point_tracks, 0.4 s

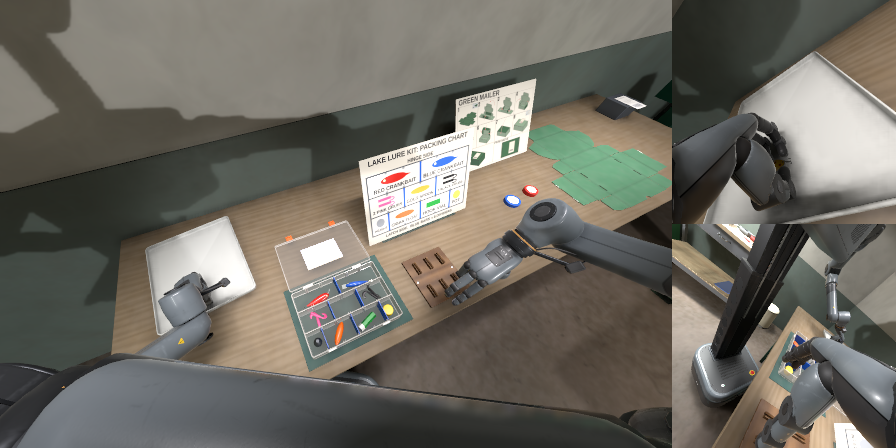R 332 156 594, -5 62 78, -91 29 -29, 96, tips 17 -13 122, 29 105 124, 6 107 125, -13 40 66. L -397 214 740, 0 58 82, 69 59 -42, 5, tips 17 -31 107, 25 -60 109, 6 -44 75, -13 -40 66. Base. Head 6 54. Camera 728, 0 -59 -81
0: (498.9, 262.4, 0.500)
1: (487.7, 278.3, 0.611)
2: (452.3, 295.8, 0.577)
3: (0.017, -0.013, 0.122)
4: (0.029, 0.105, 0.124)
5: (0.006, 0.107, 0.125)
6: (-0.013, 0.040, 0.066)
10: (185.2, 277.5, 0.642)
11: (207.0, 295.8, 0.735)
12: (203.2, 290.1, 0.745)
13: (0.017, -0.031, 0.107)
14: (0.025, -0.060, 0.109)
15: (0.006, -0.044, 0.075)
16: (-0.013, -0.040, 0.066)
base: (0.000, 0.000, 0.000)
head: (0.105, 0.946)

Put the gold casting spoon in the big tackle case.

0: (498.7, 262.3, 0.500)
1: (487.5, 278.2, 0.611)
2: (452.2, 295.6, 0.577)
4: (0.030, 0.106, 0.123)
10: (185.4, 277.7, 0.644)
11: (206.7, 295.5, 0.737)
12: (203.7, 290.8, 0.746)
13: (0.018, -0.034, 0.108)
14: (0.025, -0.054, 0.109)
16: (-0.013, -0.040, 0.067)
